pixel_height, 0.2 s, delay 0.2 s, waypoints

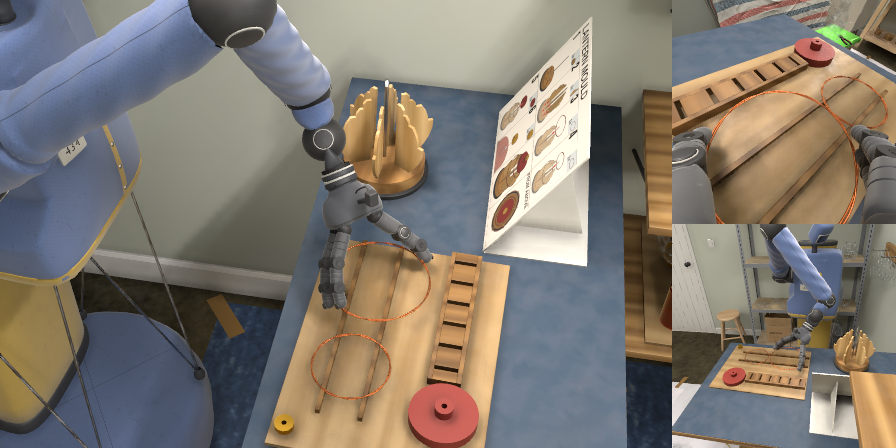R 66 1303 1145, 37 71 -60, -82 -6 -57, 152, tips 0 -102 171, 15 95 174, -15 103 170. Base. Camera 1353, -1 71 70, 100 1 0

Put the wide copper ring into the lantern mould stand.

R379275054500499500500t500506503i500500500m500490505 B500500500
